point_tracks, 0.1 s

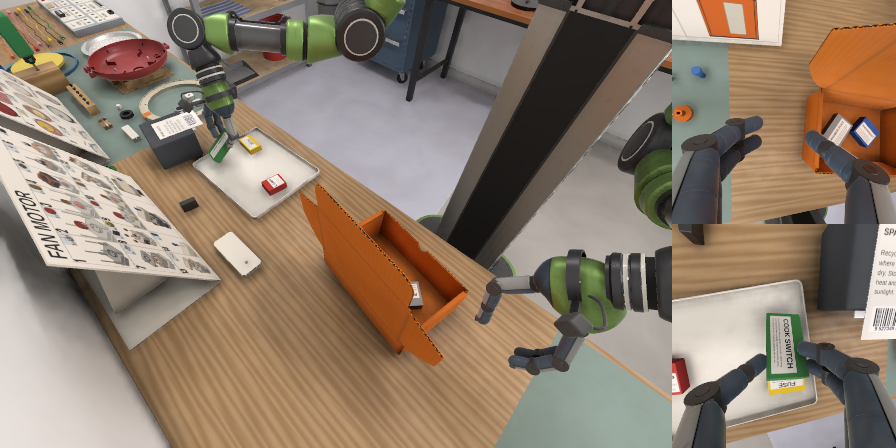R -287 -224 801, -17 55 82, -66 -68 32, 35, tips 0 -26 145, 12 23 145, -12 30 147. L 230 153 429, -41 66 63, -59 -72 36, 46, tips 0 32 145, 12 -31 147, -12 -32 147. Base. Camera 1391, 1 -59 -80
0: (216.3, 94.1, 0.703)
1: (228.7, 142.1, 0.792)
2: (217.1, 129.5, 0.810)
3: (0.000, -0.026, 0.145)
4: (0.012, 0.023, 0.145)
5: (-0.012, 0.030, 0.147)
10: (582.6, 288.0, 0.354)
11: (484.4, 314.4, 0.441)
12: (522.4, 355.1, 0.417)
13: (0.000, 0.032, 0.145)
14: (0.012, -0.031, 0.147)
15: (-0.012, -0.032, 0.147)
base: (0.000, 0.000, 0.000)

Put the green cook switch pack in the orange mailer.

0: (217.1, 89.2, 0.681)
1: (226.2, 137.0, 0.772)
2: (219.0, 128.4, 0.784)
3: (0.000, -0.012, 0.140)
4: (0.012, 0.015, 0.144)
5: (-0.012, 0.014, 0.143)
10: (583.6, 288.6, 0.354)
11: (485.0, 314.6, 0.441)
12: (523.1, 355.6, 0.417)
